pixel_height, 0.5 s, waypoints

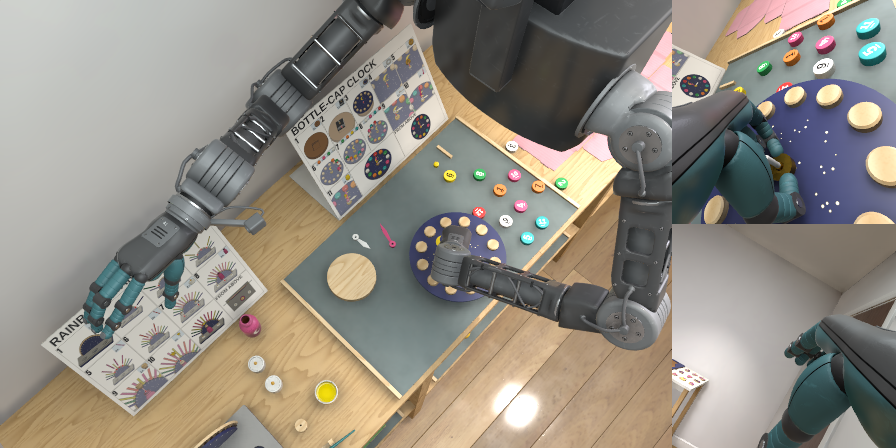R -329 790 232, -40 67 -62, -44 -74 -52, 96, tips 15 -12 123, 21 106 124, 4 106 125, -13 107 122. L 183 1399 540, -1 100 -1, -26 -1 -97, 11, tips 19 -28 107, 18 -64 108, 6 -44 64, -10 -42 56. Base. Camera 1439, -7 91 41, 100 8 0

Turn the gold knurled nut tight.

R138313649500500500500t500500500i500500500r500500500 L455253040500540498489t501477487i505521487m500499498r500499499
